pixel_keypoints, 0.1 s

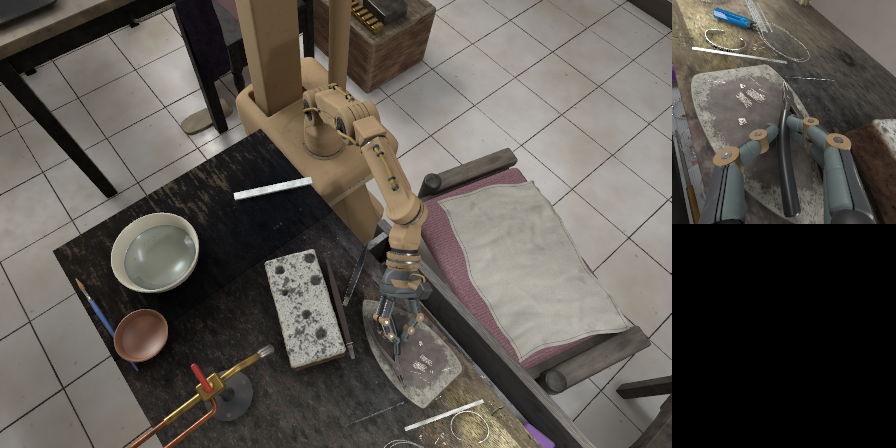R 113 202 793, -5 99 8, -93 -2 -37, 10, tips 0 -13 122, 10 9 122, -10 14 123. Camera 824, 3 -43 -90

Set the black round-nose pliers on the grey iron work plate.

R566567495570663497552665494t500497501i500505501m500501500
